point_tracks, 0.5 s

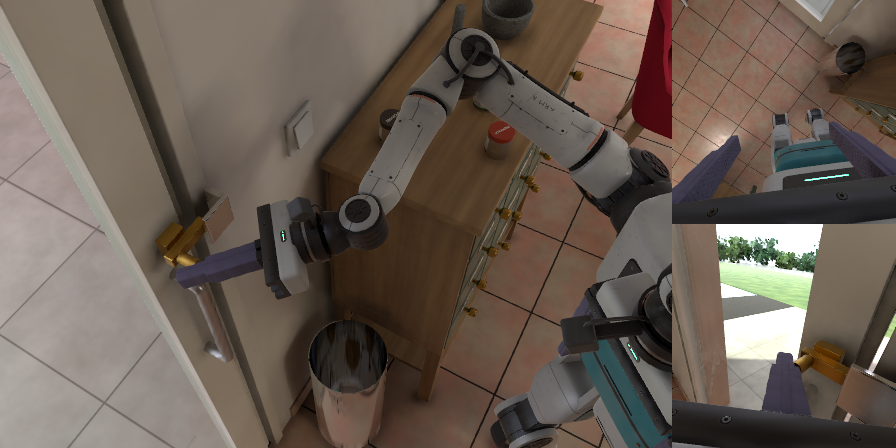R -207 74 873, -95 30 12, -17 -78 60, 0. L 283 192 663, 2 58 82, -25 -79 56, 128. Camera 1946, -2 -58 -81
0: (266.9, 251.3, 0.858)
1: (187.1, 282.2, 0.867)
2: (186.8, 270.2, 0.879)
10: (643.9, 358.6, 0.565)
11: (568.6, 341.6, 0.704)
12: (637.8, 474.3, 0.621)

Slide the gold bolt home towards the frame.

0: (277.1, 236.8, 0.872)
1: (198.3, 266.1, 0.882)
2: (198.0, 254.5, 0.894)
10: (644.7, 356.9, 0.565)
11: (569.2, 340.5, 0.705)
12: (638.4, 472.8, 0.621)
